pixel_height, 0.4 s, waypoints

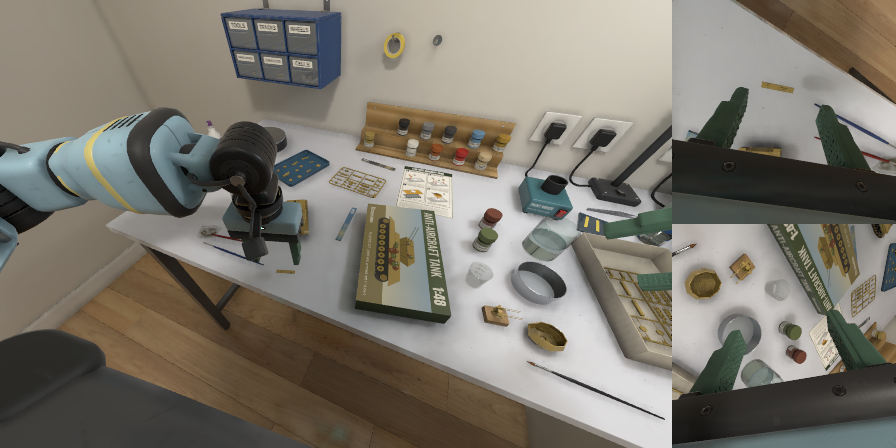R 362 232 167, -49 79 37, -67 -61 43, 78. L -113 365 265, 0 100 1, -100 0 9, 66. Base. Head 16 46. Camera 429, 0 72 69, 100 0 0

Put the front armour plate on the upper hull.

R637255198 L277266031500498500500
